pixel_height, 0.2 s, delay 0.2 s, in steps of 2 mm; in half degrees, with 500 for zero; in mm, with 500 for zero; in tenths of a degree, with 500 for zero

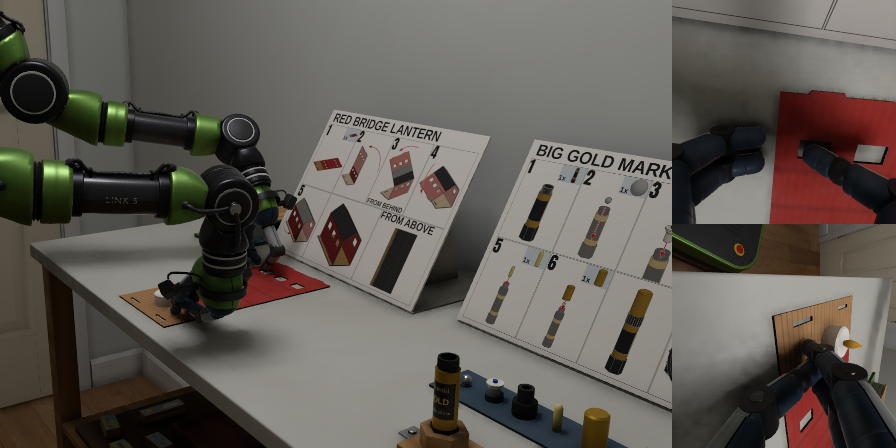R -208 432 1070, -44 69 57, -43 -72 54, 0, tips 0 25 138, 12 25 156, -12 23 156. L -133 435 1320, 0 100 0, 62 0 -79, 29, tips 0 23 129, 12 -22 130, -12 -22 130. Base. Camera 1236, 0 26 97, 100 -2 0

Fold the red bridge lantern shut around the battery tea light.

R190326395499500500500t500507494i500492499m500487497 L257267401500500500499t500501500i500500500m500500500 B500500500
